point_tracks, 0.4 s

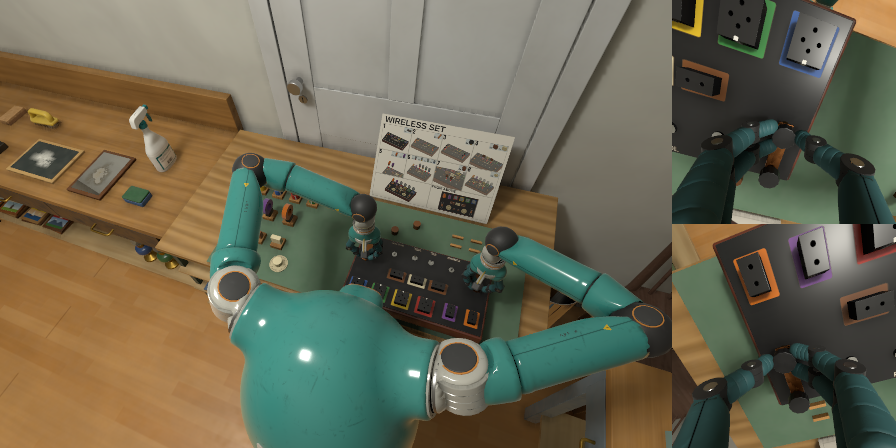R 404 173 1076, 9 56 82, -81 -44 39, 16, tips 0 -19 145, 12 14 147, -12 15 146. L 91 89 1163, 9 56 83, -99 -4 14, 17, tips 0 19 145, 12 -15 146, -12 -15 146. Base. Camera 1118, -8 -56 -82
0: (488.5, 264.2, 0.977)
1: (484.3, 287.6, 1.069)
2: (472.0, 281.2, 1.083)
3: (0.000, -0.019, 0.145)
4: (0.012, 0.014, 0.147)
5: (-0.012, 0.015, 0.146)
10: (363.4, 231.1, 1.064)
11: (358.7, 252.0, 1.166)
12: (370.7, 252.6, 1.161)
13: (0.000, 0.019, 0.145)
14: (0.012, -0.015, 0.146)
15: (-0.012, -0.015, 0.146)
base: (0.000, 0.000, 0.000)

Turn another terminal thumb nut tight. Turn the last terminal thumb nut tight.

0: (488.6, 263.9, 0.977)
1: (485.9, 286.9, 1.069)
2: (470.5, 281.3, 1.082)
3: (0.000, -0.023, 0.145)
4: (0.012, 0.019, 0.147)
5: (-0.012, 0.019, 0.147)
10: (363.8, 231.3, 1.064)
11: (358.0, 253.1, 1.164)
12: (372.0, 251.7, 1.162)
13: (0.000, 0.023, 0.146)
14: (0.012, -0.019, 0.147)
15: (-0.012, -0.019, 0.147)
